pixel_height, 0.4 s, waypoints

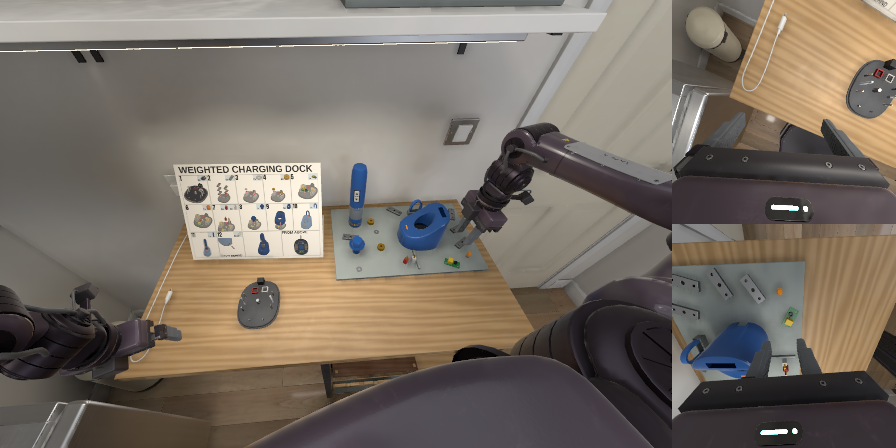R 366 539 439, -9 100 -2, 13 0 -99, 36. L -389 538 143, -10 97 22, 92 0 40, 110. Base. Camera 673, 0 75 67, 100 0 0

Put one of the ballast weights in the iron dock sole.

R467233064504446491500 L143347136500500500500 B500500500
